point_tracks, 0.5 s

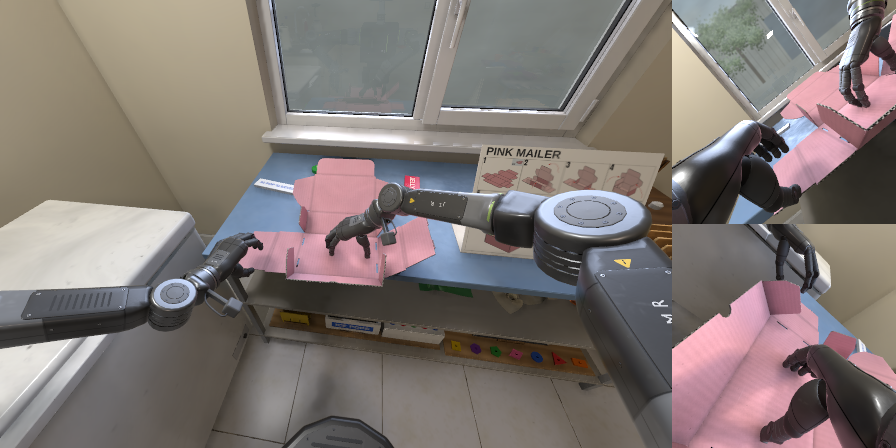R 38 83 676, 0 71 70, -99 -10 11, 88, tips 15 -5 124, 21 97 125, 4 99 124, -13 99 122, -28 99 105. L -216 91 619, 18 23 96, -24 95 -18, 47, tips 15 -15 124, 21 -78 126, 4 -78 125, -13 -79 122, -27 -80 109. Base. Head 6 38. Camera 543, -1 -72 -69
0: (350.0, 222.1, 0.592)
1: (367.0, 254.2, 0.670)
2: (329.8, 249.7, 0.682)
3: (0.015, -0.005, 0.124)
4: (0.021, 0.097, 0.125)
5: (0.004, 0.099, 0.124)
6: (-0.013, 0.099, 0.122)
7: (-0.028, 0.099, 0.105)
10: (224.3, 252.6, 0.504)
11: (249.1, 270.0, 0.613)
12: (256.9, 245.0, 0.625)
13: (0.015, -0.015, 0.124)
14: (0.021, -0.078, 0.126)
15: (0.004, -0.078, 0.125)
16: (-0.013, -0.079, 0.122)
17: (-0.027, -0.080, 0.109)
base: (0.000, 0.000, 0.000)
head: (0.106, 0.664)

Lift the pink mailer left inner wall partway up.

0: (350.2, 226.6, 0.600)
1: (367.5, 258.0, 0.677)
2: (331.0, 254.1, 0.689)
3: (0.015, -0.003, 0.125)
4: (0.021, 0.098, 0.125)
5: (0.004, 0.098, 0.125)
6: (-0.012, 0.099, 0.121)
10: (235.1, 257.7, 0.551)
11: (255.2, 272.8, 0.661)
12: (261.3, 249.3, 0.674)
13: (0.015, -0.016, 0.124)
14: (0.021, -0.077, 0.126)
17: (-0.027, -0.081, 0.109)
